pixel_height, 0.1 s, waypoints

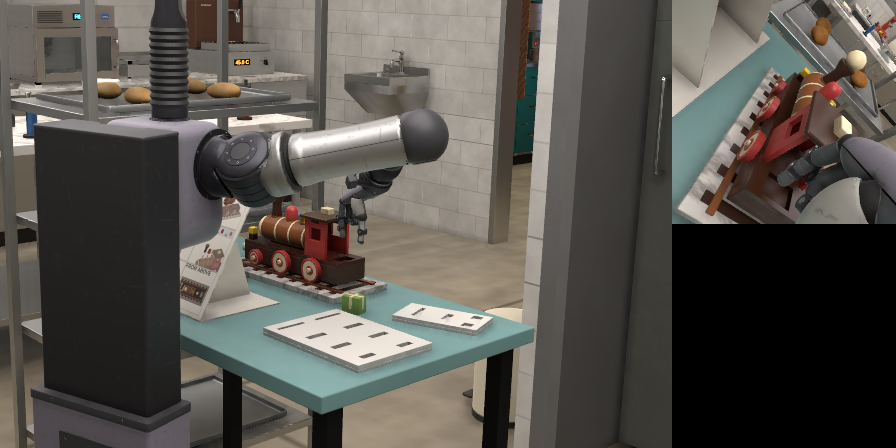R 42 474 1981, -2 100 -4, -54 3 84, 34, tips 13 7 105, 13 72 106, 5 36 62, -9 34 55. Base. Camera 615, 1 22 97, 100 -2 0

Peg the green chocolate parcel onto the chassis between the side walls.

R353260097490463515499t500500500i500499500m501500499r500500500 B500500500
